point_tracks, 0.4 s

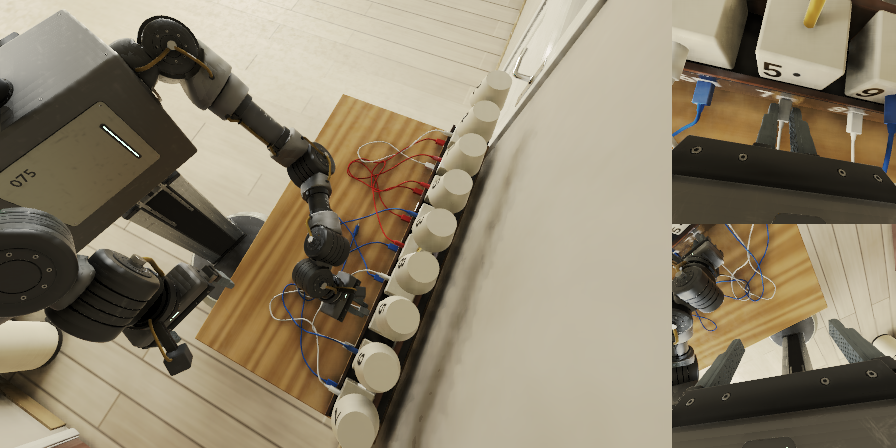R -231 145 509, 5 34 94, -67 71 -23, 110. L 67 230 809, 58 52 63, -45 85 -28, 16. Camera 1728, -4 -34 -94
0: (156.9, 301.3, 0.397)
1: (228.2, 279.5, 0.524)
2: (169.2, 338.6, 0.495)
10: (334.1, 291.3, 0.734)
11: (357.1, 314.2, 0.804)
12: (362.8, 301.9, 0.814)

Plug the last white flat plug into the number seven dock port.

0: (158.3, 302.0, 0.397)
1: (229.1, 280.0, 0.524)
2: (170.2, 339.0, 0.495)
10: (337.8, 293.0, 0.733)
11: (362.2, 313.1, 0.804)
12: (365.3, 306.1, 0.810)
